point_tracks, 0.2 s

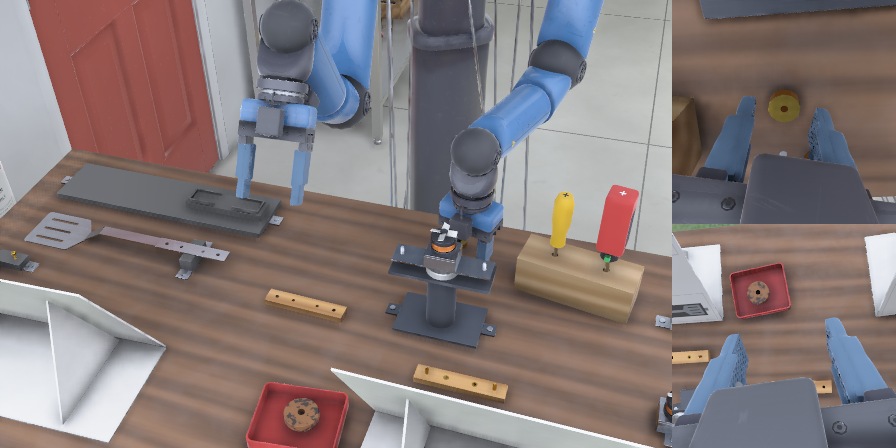R -90 -43 1140, -12 99 11, -97 -14 21, 66. L 227 60 1432, 5 77 63, -82 -33 46, 46. Base. Camera 1009, -5 -77 -64
0: (279.0, 103.6, 1.127)
1: (299.2, 195.7, 1.131)
2: (239.5, 187.3, 1.149)
10: (470.7, 202.8, 1.356)
11: (450.0, 251.2, 1.447)
12: (484.4, 264.5, 1.416)
base: (0.000, 0.000, 0.000)

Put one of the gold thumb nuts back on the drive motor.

0: (278.9, 103.9, 1.127)
1: (299.1, 196.0, 1.131)
2: (239.3, 187.6, 1.149)
10: (469.7, 212.0, 1.367)
11: (449.1, 259.6, 1.458)
12: (483.2, 272.9, 1.428)
